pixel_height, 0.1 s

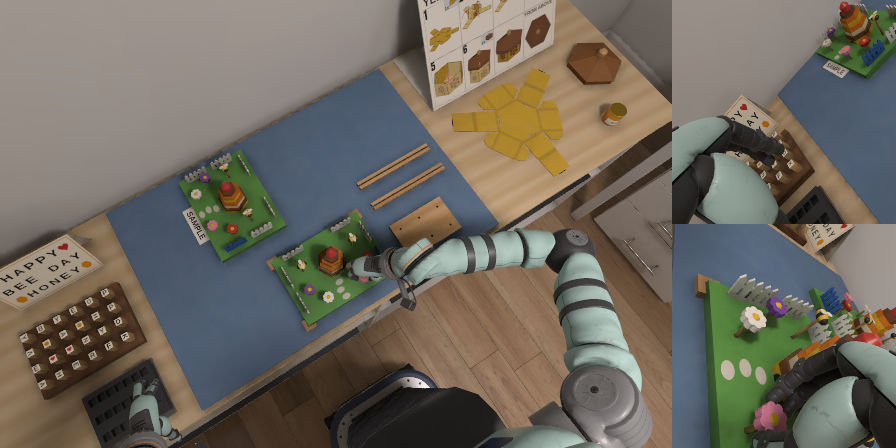R 63 1035 227, 0 100 0, -97 1 23, 19, tips 13 23 105, 20 55 105, 5 55 105. L -291 846 -45, 0 100 0, 53 0 -85, 81, tips 13 10 103, 18 -89 104, 3 -89 105. Base. Camera 1098, 0 95 32, 100 0 0

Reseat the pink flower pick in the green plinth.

R363276064500500501485t500506498i499496499m500496499 L163409252
